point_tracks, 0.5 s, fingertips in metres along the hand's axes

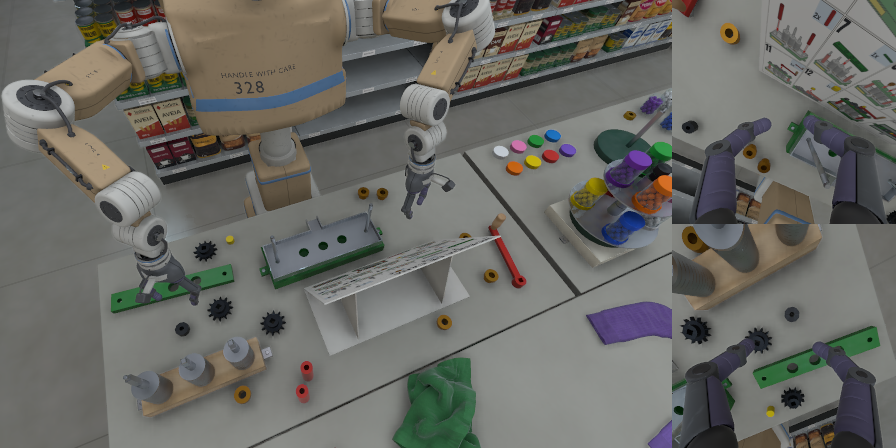R -369 170 818, -6 68 73, -99 -12 3, 68, tips 0 -43 146, 0 42 147. L 211 -45 946, 9 61 79, -59 66 -45, 37, tips 0 31 145, 0 -22 144. Base. Camera 944, 3 -54 -84
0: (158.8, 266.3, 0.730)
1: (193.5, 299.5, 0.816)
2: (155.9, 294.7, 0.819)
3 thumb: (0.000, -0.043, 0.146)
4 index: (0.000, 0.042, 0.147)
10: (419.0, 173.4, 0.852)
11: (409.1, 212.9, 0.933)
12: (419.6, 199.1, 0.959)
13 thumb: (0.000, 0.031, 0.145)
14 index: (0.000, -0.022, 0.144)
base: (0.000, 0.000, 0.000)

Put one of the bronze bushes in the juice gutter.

0: (155.7, 269.5, 0.732)
1: (192.0, 301.3, 0.820)
2: (153.1, 300.5, 0.817)
10: (458.8, 179.2, 0.906)
11: (444.7, 220.2, 0.975)
12: (463.7, 209.2, 0.998)
13 thumb: (0.000, 0.034, 0.146)
14 index: (0.000, -0.034, 0.146)
